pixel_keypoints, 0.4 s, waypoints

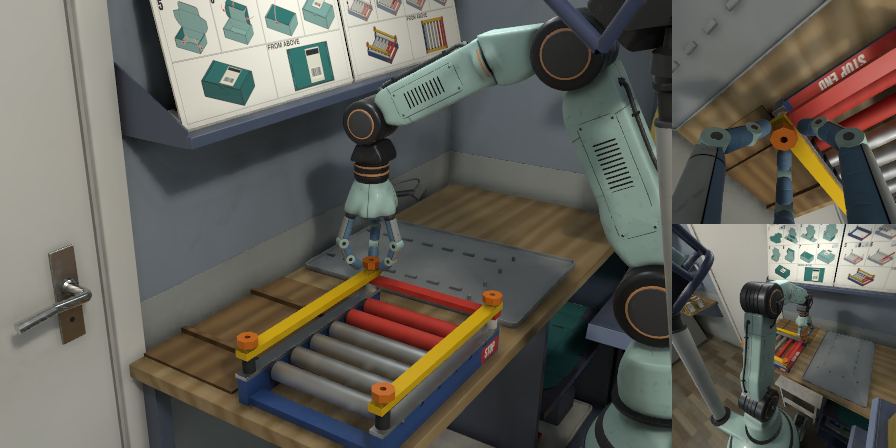R 62 62 1380, 1 93 37, -18 36 -91, 35, tips 0 -25 146, 23 13 146, -22 13 146. Base. Camera 1527, -1 -93 -37

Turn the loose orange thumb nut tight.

R534455499524545493544557507t500504500i496498500m503498500 B500500500
